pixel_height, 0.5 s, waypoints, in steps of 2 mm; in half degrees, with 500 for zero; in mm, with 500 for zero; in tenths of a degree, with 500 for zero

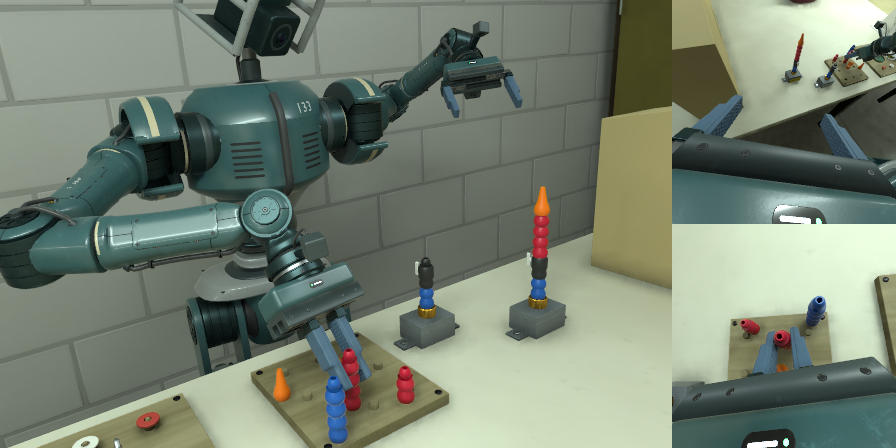R -7 333 511, 41 77 -49, -76 -1 -65, 19. L 285 97 1036, 7 56 -82, -100 8 -3, 110. Base. Camera 1388, -2 29 96, 100 7 0

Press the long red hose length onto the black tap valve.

R353346541501498500481 L485104646 B500500500
